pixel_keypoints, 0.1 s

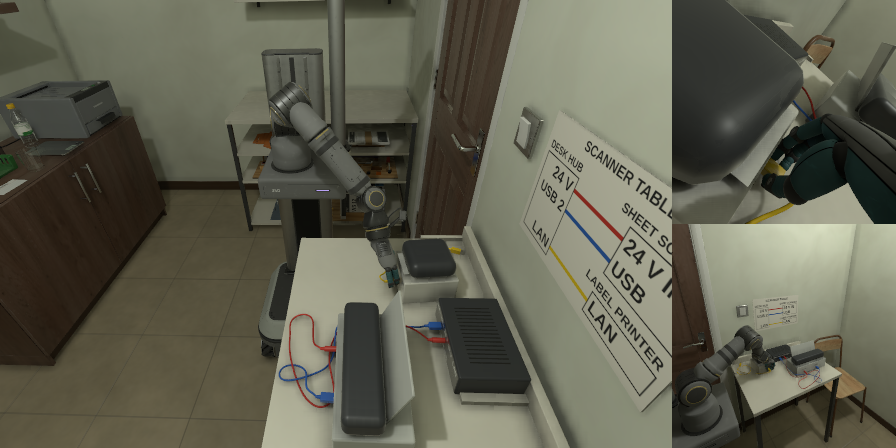R 147 144 938, 19 76 62, 9 62 -78, 15, tips 15 27 104, 21 54 105, 5 54 106. Base. Camera 1494, -2 -81 -59

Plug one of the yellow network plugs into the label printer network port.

R546512499550554500552571492t499495500i499505500m500506500
